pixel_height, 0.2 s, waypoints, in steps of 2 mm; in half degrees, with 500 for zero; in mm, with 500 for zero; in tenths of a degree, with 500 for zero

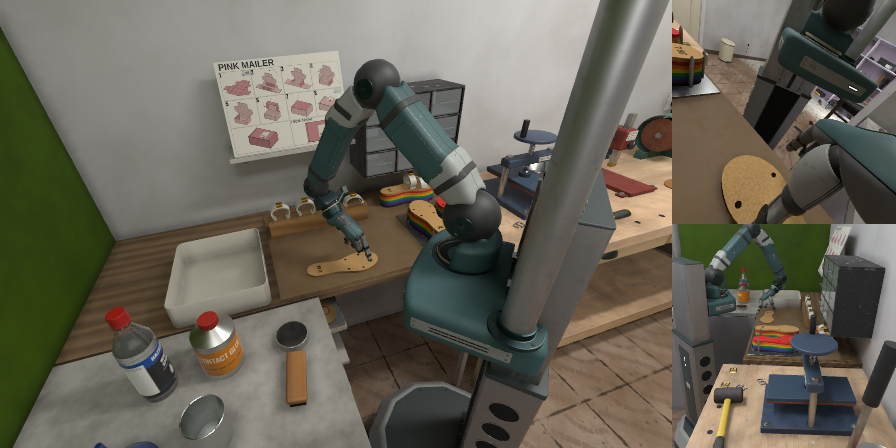R 29 609 796, 18 98 12, 58 0 -81, 69, tips 15 -11 123, 15 104 124, 6 43 74. Base. Camera 1581, -3 54 84, 100 6 0

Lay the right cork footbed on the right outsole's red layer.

R358257468500501501500t500500501i500500500m500500500 B500500500
